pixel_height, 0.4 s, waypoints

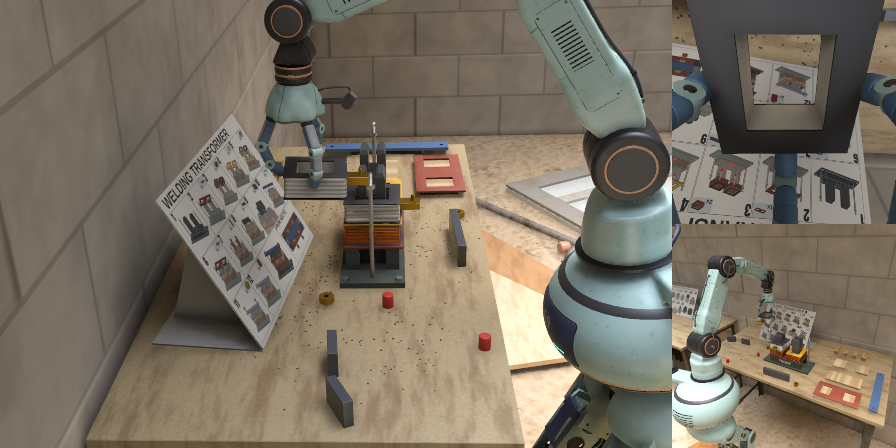R -86 542 1360, -2 100 -1, -49 -2 -87, 81, tips 0 -59 146, 50 31 147, -23 15 143. Base. Camera 802, -2 43 90, 100 4 0

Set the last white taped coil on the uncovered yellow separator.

R323125285500505499485t500533495i466463488m510495497 B500500500
